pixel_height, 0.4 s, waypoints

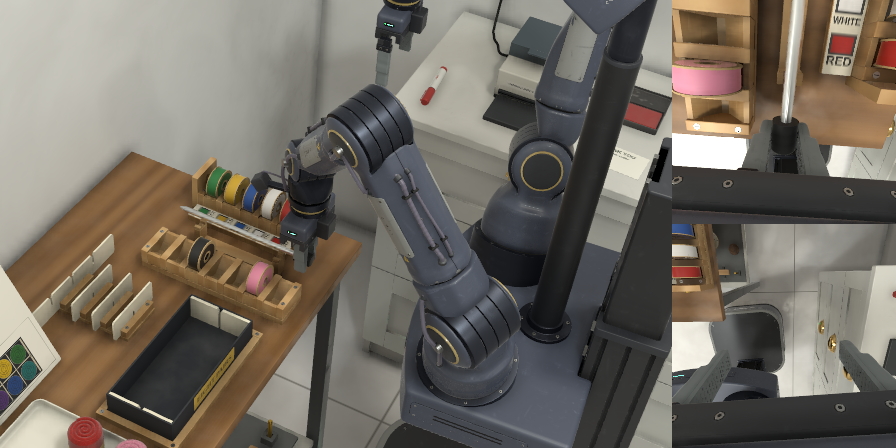R 184 1122 1638, 0 100 0, 38 0 93, 110. L 46 1347 1359, 0 100 0, 45 0 89, 23. Base. Camera 1407, 5 68 73, 100 -7 0

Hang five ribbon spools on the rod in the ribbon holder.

R394060285500500500500 L305258060500500500478 B458500500
